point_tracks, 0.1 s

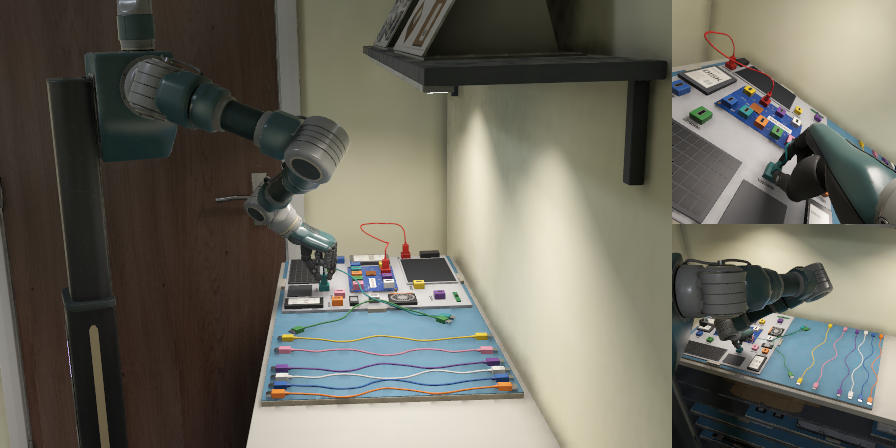R -29 116 1864, 11 93 34, 99 -13 3, 1, tips 16 36 123, 16 60 125, 7 46 62, -10 43 56, -22 41 51. Camera 593, -3 -97 -23
0: (315.7, 225.0, 1.823)
1: (317.4, 274.8, 1.864)
2: (326.8, 273.6, 1.864)
3: (0.016, 0.036, 0.123)
4: (0.016, 0.060, 0.125)
5: (0.007, 0.046, 0.062)
6: (-0.010, 0.043, 0.056)
7: (-0.022, 0.041, 0.051)

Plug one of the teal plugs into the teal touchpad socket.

0: (316.2, 219.1, 1.821)
1: (317.9, 269.3, 1.861)
2: (326.7, 268.2, 1.861)
3: (0.020, 0.071, 0.105)
4: (0.024, 0.023, 0.104)
6: (-0.011, 0.043, 0.056)
7: (-0.022, 0.041, 0.052)
